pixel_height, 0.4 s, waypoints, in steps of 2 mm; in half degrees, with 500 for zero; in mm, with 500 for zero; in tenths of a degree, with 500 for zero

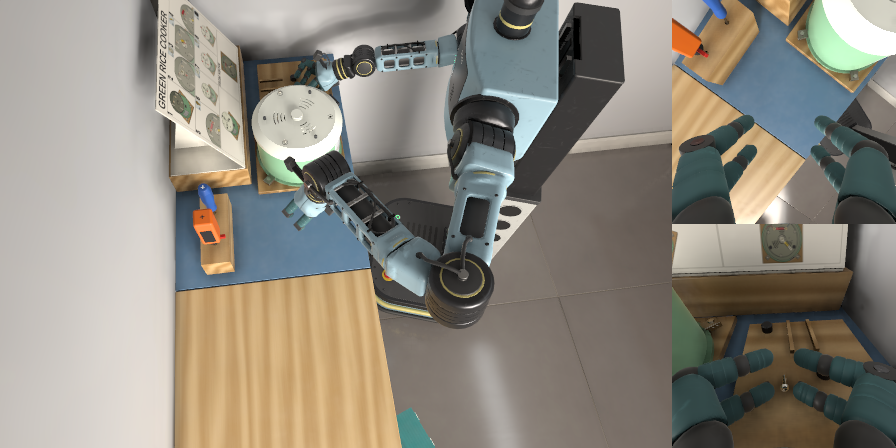R -100 1155 1005, -91 41 -6, -7 1 100, 17, tips 19 -17 109, 19 16 109, -19 16 109, -19 -17 109. L -40 962 494, -18 97 19, 72 0 69, 62, tips 19 39 131, 19 -39 131, -19 -39 131, -19 39 131. Base. Camera 1971, 2 90 43, 100 -2 0

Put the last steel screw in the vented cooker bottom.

R294087402500497501501t500500500i500500500m500500500r500500500 Lt500500500i500500500m500499500r500501500 B500500500
